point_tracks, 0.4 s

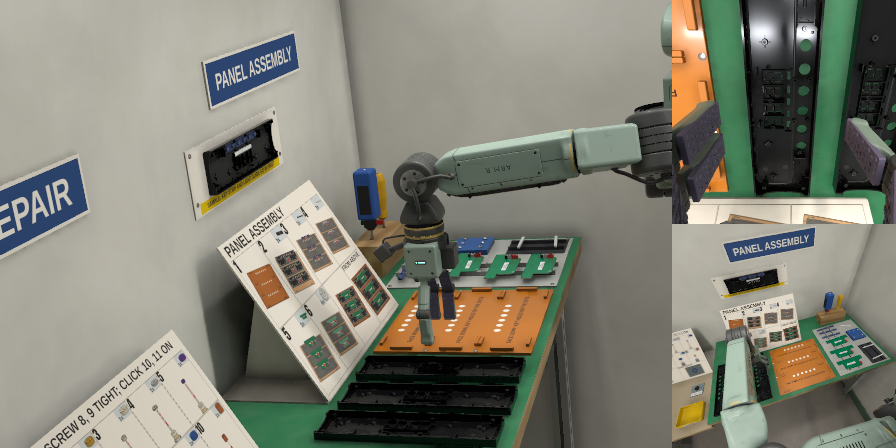R 159 163 1642, 13 96 26, -32 29 -90, 92. Base. Camera 694, -13 -96 -27
0: (426.0, 253.2, 1.610)
1: (441.6, 310.9, 1.692)
2: (425.6, 337.4, 1.592)
base: (0.000, 0.000, 0.000)

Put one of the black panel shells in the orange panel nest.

0: (428.0, 268.9, 1.619)
1: (443.4, 325.5, 1.701)
2: (427.6, 352.8, 1.600)
